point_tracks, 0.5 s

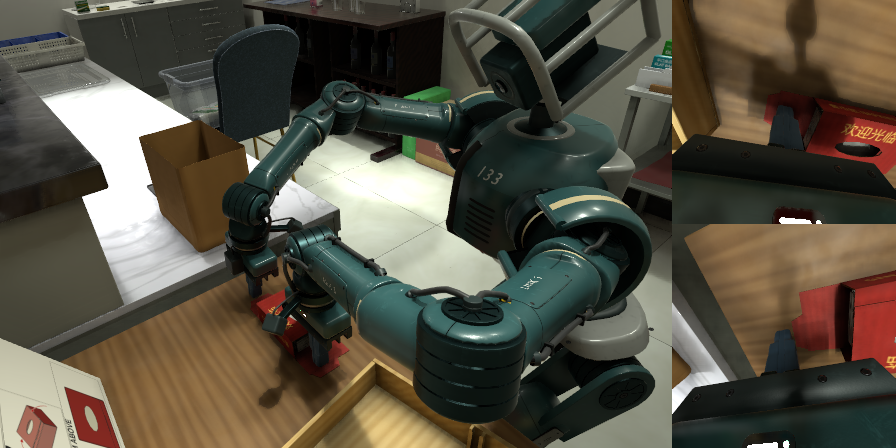R -156 126 909, -4 76 65, 60 54 -59, 0. L -25 213 760, 4 85 52, -60 -40 69, 0. Base. Camera 600, -6 -84 -54
0: (249.2, 242.8, 0.832)
1: (251.5, 285.4, 0.915)
2: (256.7, 291.8, 0.903)
10: (315.3, 298.3, 0.697)
11: (316.0, 351.9, 0.767)
12: (323.2, 359.4, 0.753)
base: (0.000, 0.000, 0.000)

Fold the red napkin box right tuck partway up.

0: (251.2, 245.5, 0.825)
1: (253.9, 287.8, 0.909)
2: (259.0, 294.4, 0.897)
10: (315.5, 303.0, 0.701)
11: (316.4, 355.8, 0.771)
12: (323.6, 363.2, 0.758)
